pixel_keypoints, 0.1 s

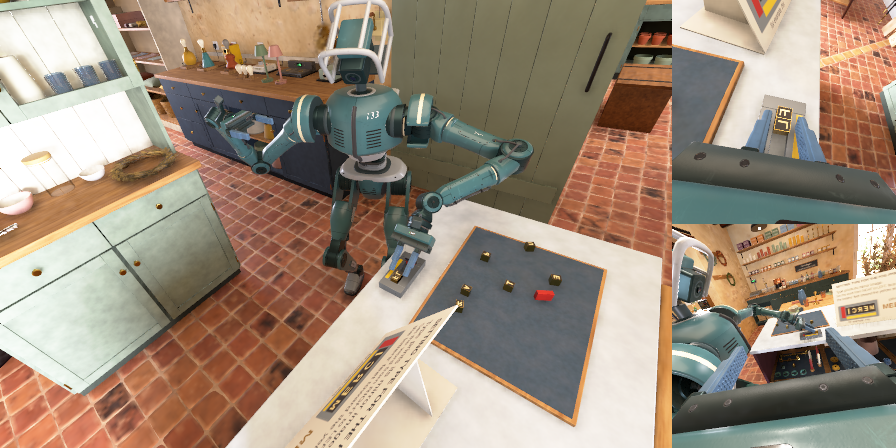R -262 -322 1017, 85 32 -41, -52 62 -59, 110. L 182 129 862, -41 91 -2, -77 -33 54, 34. Base. Camera 1516, -11 -76 -64

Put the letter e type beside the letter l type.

R397347500 L583500480557552479577565475 B500500500
